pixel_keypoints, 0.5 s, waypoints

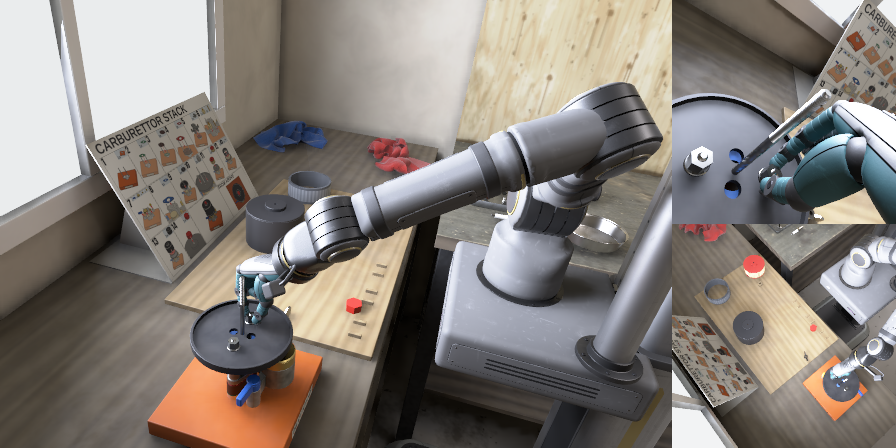R -120 128 692, -20 88 43, -71 -43 55, 2, tips 12 29 104, 14 50 105, 6 38 53. Base. Camera 1430, 9 -87 -49

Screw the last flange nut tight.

R426523499418637501411627499t508515495i501489496m500500500 B500500500
